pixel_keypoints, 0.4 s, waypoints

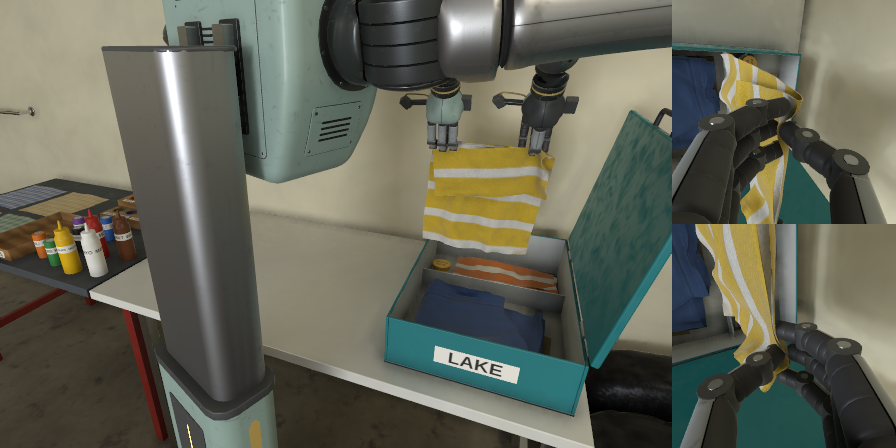R 433 -170 899, 20 57 79, 30 -81 51, 0, tips 0 -8 144, 23 1 146, 0 9 148, -23 -2 144. L 256 -193 961, 21 57 79, 31 -81 50, 0, tips 0 5 143, 23 -4 144, 0 -11 147, -23 -5 145. Base. Camera 648, -1 -91 -41

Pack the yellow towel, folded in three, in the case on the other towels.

R706318499695388499695379499t500511495i500496498m500490496r500500500 L606314500t500492496i500500500m500509497r500503499 B567475478
